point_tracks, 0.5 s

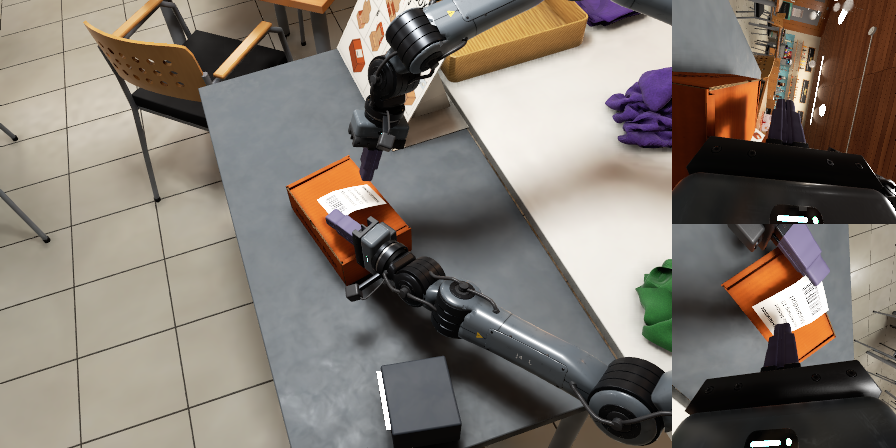R 58 -98 1182, -19 72 67, -97 -1 -26, 0. L -1 -9 1172, -69 -52 50, -12 -61 -79, 0. Base. Camera 1052, -11 -61 -79
0: (380.6, 117.7, 1.103)
1: (370.7, 171.0, 1.185)
2: (360.5, 170.7, 1.180)
10: (381.3, 252.7, 1.112)
11: (333.7, 214.7, 1.164)
12: (335.0, 221.2, 1.180)
base: (0.000, 0.000, 0.000)

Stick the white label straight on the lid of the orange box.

0: (380.0, 125.5, 1.118)
1: (370.4, 177.6, 1.201)
2: (360.3, 177.3, 1.195)
10: (381.9, 257.3, 1.128)
11: (335.0, 219.6, 1.180)
12: (336.2, 226.0, 1.196)
